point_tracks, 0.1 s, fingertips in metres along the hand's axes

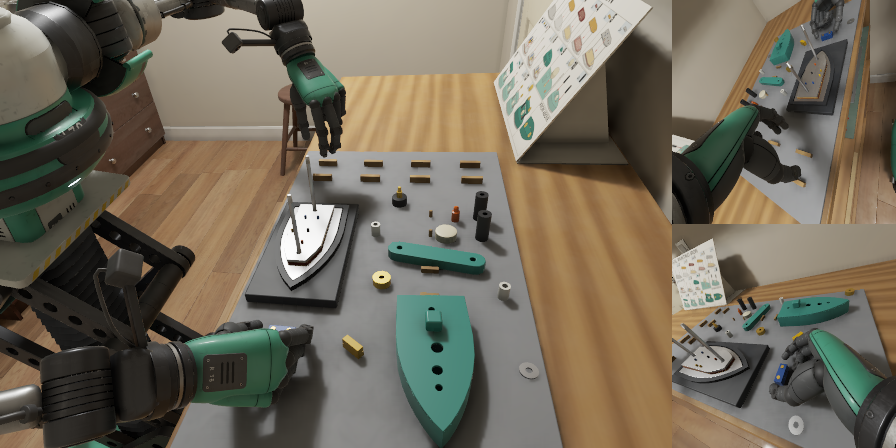R -68 126 527, 18 0 98, 98 3 -18, 28, tips 15 17 124, 15 77 126, 7 44 74, -10 40 66, -21 40 59. L -35 -149 785, 8 80 60, -54 -47 70, 62, tips 15 -8 125, 24 -85 126, 6 -85 126, -10 -41 66, -22 -39 60. Base. Camera 442, -9 -80 -60
0: (237.9, 358.9, 0.409)
1: (258.7, 326.9, 0.532)
2: (297.4, 329.9, 0.523)
3 thumb: (0.015, 0.017, 0.124)
4 index: (0.015, 0.077, 0.126)
5 middle: (0.007, 0.044, 0.074)
6 ring: (-0.010, 0.040, 0.066)
7 little: (-0.021, 0.040, 0.059)
10: (307.2, 71.2, 0.713)
11: (304.0, 131.5, 0.814)
12: (327.5, 147.1, 0.756)
13 thumb: (0.015, -0.008, 0.125)
14 index: (0.024, -0.085, 0.126)
15 middle: (0.006, -0.085, 0.126)
16 ring: (-0.010, -0.041, 0.066)
17 little: (-0.022, -0.039, 0.060)
base: (0.000, 0.000, 0.000)

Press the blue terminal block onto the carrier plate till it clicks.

0: (237.4, 357.2, 0.408)
1: (258.0, 326.0, 0.531)
2: (296.7, 328.9, 0.522)
4 index: (0.015, 0.077, 0.125)
6 ring: (-0.010, 0.040, 0.065)
7 little: (-0.021, 0.039, 0.060)
10: (307.0, 71.2, 0.713)
11: (303.8, 131.5, 0.814)
12: (327.4, 147.1, 0.756)
17 little: (-0.021, -0.039, 0.059)
